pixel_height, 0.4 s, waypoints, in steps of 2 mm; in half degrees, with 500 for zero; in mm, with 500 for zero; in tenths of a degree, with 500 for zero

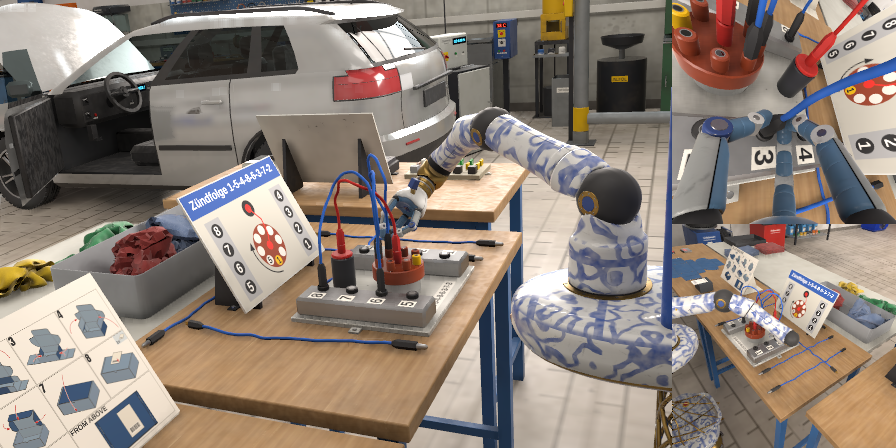R 75 573 1709, -63 53 -56, -68 -4 73, 7, tips 0 -23 146, 5 3 148, -4 3 147. Base. Camera 1496, -3 30 95, 100 9 0

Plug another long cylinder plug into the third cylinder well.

R386238455501500500523t500525487i466481468m532481470 B500500500
